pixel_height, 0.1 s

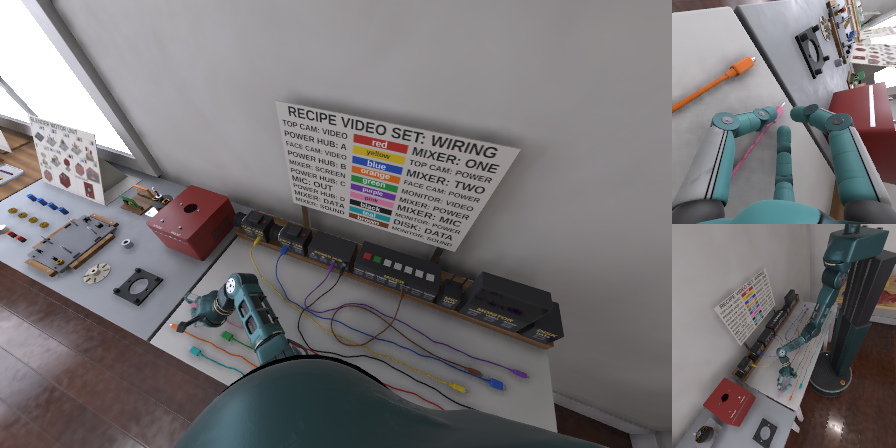R -436 759 314, -79 51 33, 10 -42 90, 19, tips 0 -18 152, 15 9 152, -15 9 153. Base. Head -18 50. Camera 794, 0 76 65, 100 0 0

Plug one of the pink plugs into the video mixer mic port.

R193303024500500500501t500500500i499499500m500500499
